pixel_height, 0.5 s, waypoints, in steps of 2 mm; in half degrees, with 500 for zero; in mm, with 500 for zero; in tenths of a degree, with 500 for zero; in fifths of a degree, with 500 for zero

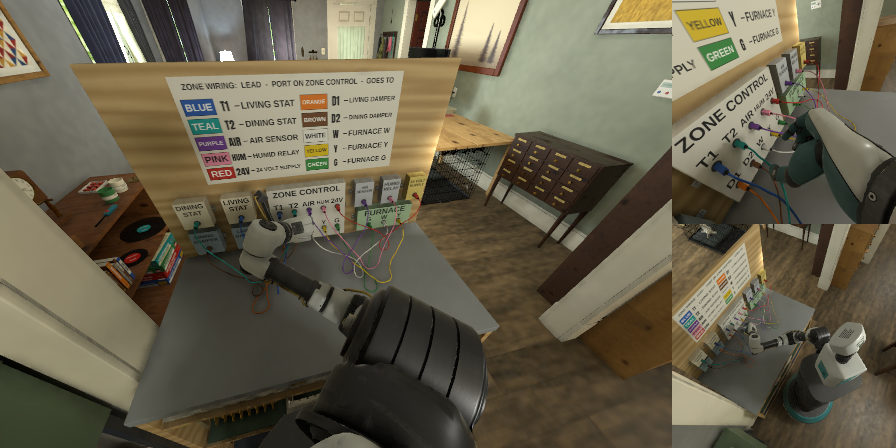R -128 483 586, -24 67 70, 93 -4 35, 27, tips 15 18 124, 15 76 125, 6 43 74, -10 40 66, -22 39 59. Base. Head -63 39. Camera 1557, 0 63 78, 100 0 0

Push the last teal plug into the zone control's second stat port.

R317274495484466492500t500500500i500500500m500500500r500499501l501500500 B500500500
